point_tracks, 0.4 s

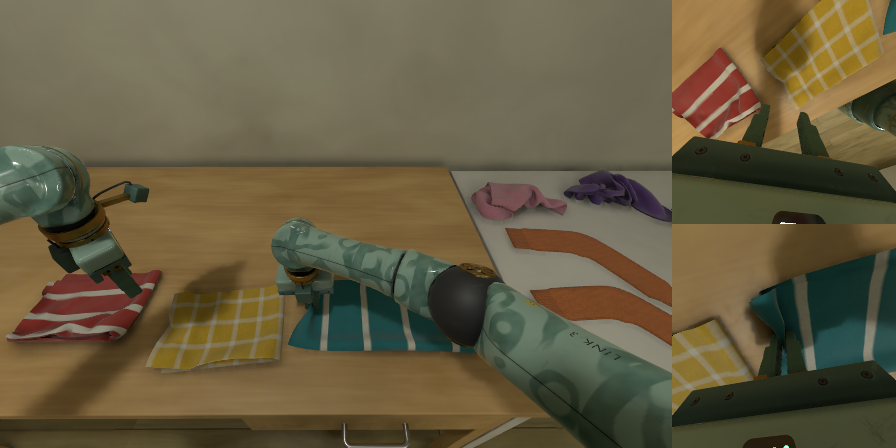R -54 179 663, 7 70 71, 100 -4 -6, 9. L -351 95 493, -1 71 71, 70 50 -50, 39. Base. Head 0 45. Camera 1408, 0 -71 -71
0: (303.1, 270.9, 0.578)
1: (304.7, 302.3, 0.664)
2: (317.2, 302.0, 0.662)
10: (83.4, 230.5, 0.408)
11: (132.6, 290.6, 0.478)
12: (120.3, 269.4, 0.508)
base: (0.000, 0.000, 0.000)
head: (0.000, 0.784)

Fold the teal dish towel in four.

0: (306.1, 272.4, 0.582)
1: (308.5, 303.5, 0.668)
2: (319.7, 303.1, 0.666)
10: (84.1, 230.1, 0.409)
11: (133.1, 290.2, 0.479)
12: (120.8, 269.1, 0.509)
head: (-0.001, 0.785)
